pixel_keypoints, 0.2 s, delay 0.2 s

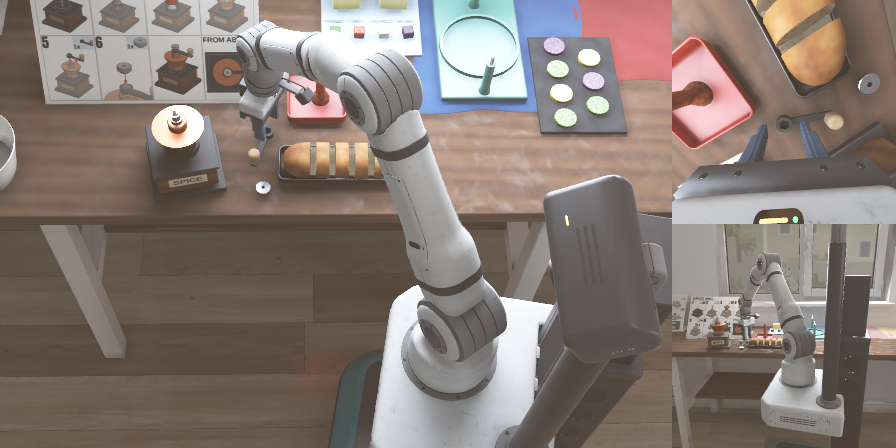R -132 -192 1828, -2 49 87, -42 79 -46, 46. Base. Camera 1533, 2 -49 -87

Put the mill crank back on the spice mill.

R428291501424330501437369501 B500500500
